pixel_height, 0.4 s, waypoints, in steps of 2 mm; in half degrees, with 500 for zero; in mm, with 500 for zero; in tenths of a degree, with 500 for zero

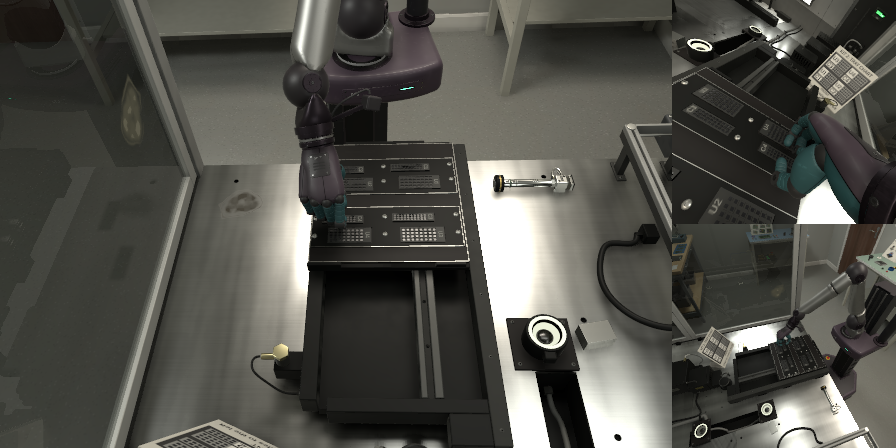R -32 753 629, 17 99 0, 0 0 -100, 10, tips 18 29 107, 18 64 108, 7 43 74, -10 40 65, -22 40 58. Base. Camera 1706, -4 78 63, 100 6 0

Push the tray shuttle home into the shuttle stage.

R341199498500500500501t500500500i500500500m500500500r500500501l501500500 B500500500
